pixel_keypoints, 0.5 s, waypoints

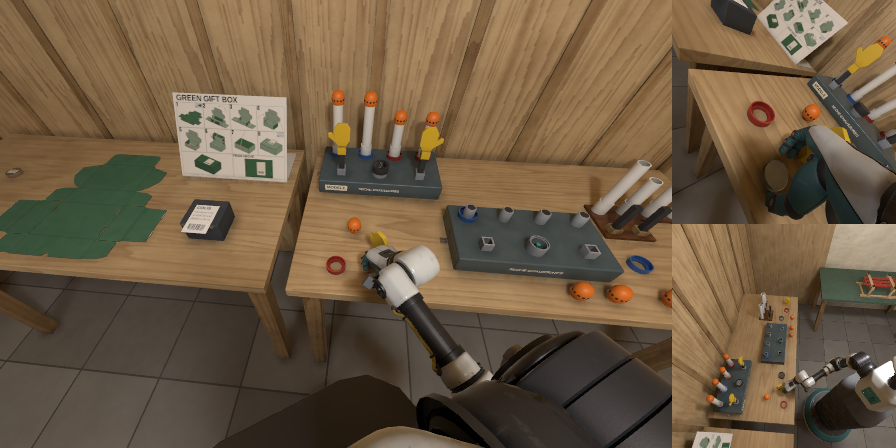R 108 146 797, -2 65 76, -42 -69 59, 57, tips 15 11 124, 24 83 125, 6 83 125, -10 41 66, -21 39 60. Base. Head -25 48. Camera 721, 0 -66 -75

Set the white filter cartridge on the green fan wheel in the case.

R543543511543594513532565506t500503500i500497500m501497500r500500499l500500499
